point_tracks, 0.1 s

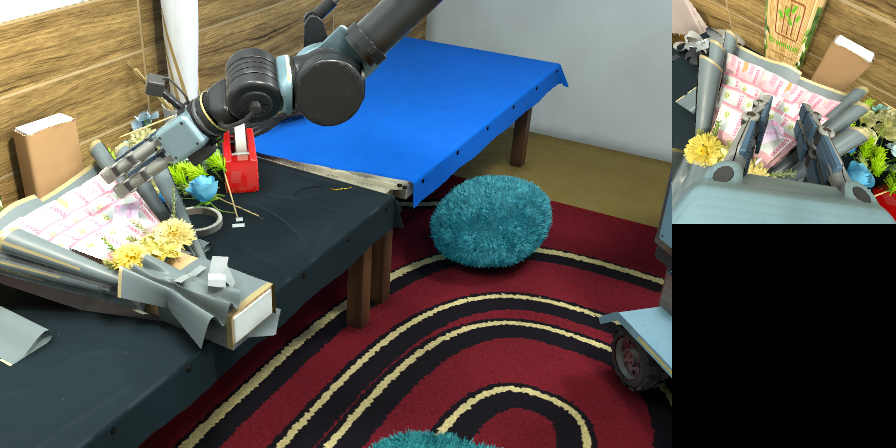R -314 -78 1199, -80 45 41, 18 -47 86, 41. Camera 677, 1 -88 -48
0: (183.8, 131.8, 1.150)
1: (118.3, 179.5, 1.173)
2: (134.9, 162.9, 1.226)

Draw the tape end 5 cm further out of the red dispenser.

0: (190.8, 113.8, 1.151)
1: (128.0, 160.6, 1.184)
2: (147.0, 146.7, 1.234)
